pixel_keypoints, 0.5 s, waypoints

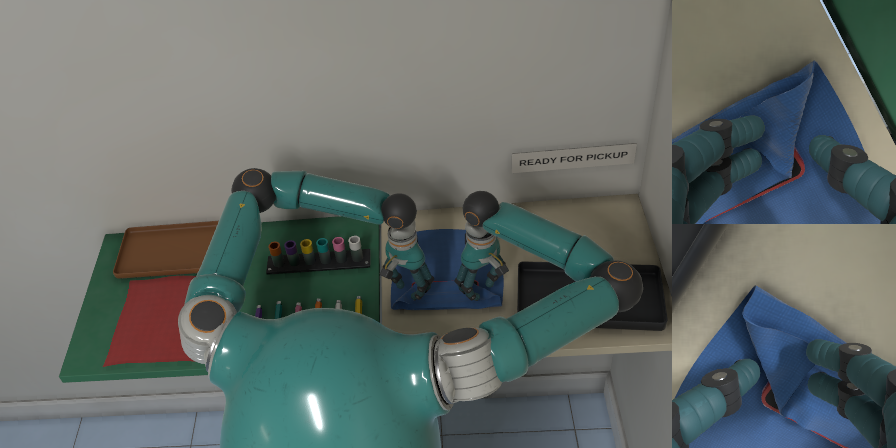R 317 137 1785, 12 71 69, -84 45 -31, 29, tips 0 -24 146, 12 22 147, -12 22 147. L 163 140 1808, 15 71 69, -78 -34 53, 28, tips 0 24 145, 12 -20 147, -12 -21 146. Base. Camera 1428, -14 -70 -70

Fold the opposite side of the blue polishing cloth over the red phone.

R641484520652532521632553517t500494499i500506500m500506499 L564488519559536520579553516t500505500i500491500m500493500 B500501500
